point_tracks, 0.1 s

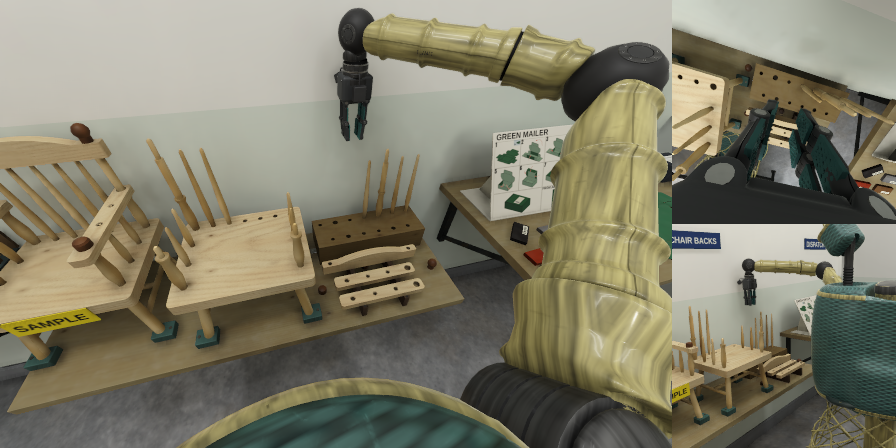R 48 -271 745, 0 73 68, 97 -17 18, 27. Base. Head -24 43. Camera 779, 0 -73 -68
0: (353.6, 84.6, 0.663)
1: (343.6, 130.8, 0.741)
2: (359.1, 129.2, 0.749)
base: (0.000, 0.000, 0.000)
head: (-0.415, 0.750)

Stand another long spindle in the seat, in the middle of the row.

0: (367.3, 94.8, 0.695)
1: (356.6, 138.1, 0.773)
2: (371.4, 136.4, 0.781)
head: (-0.413, 0.749)
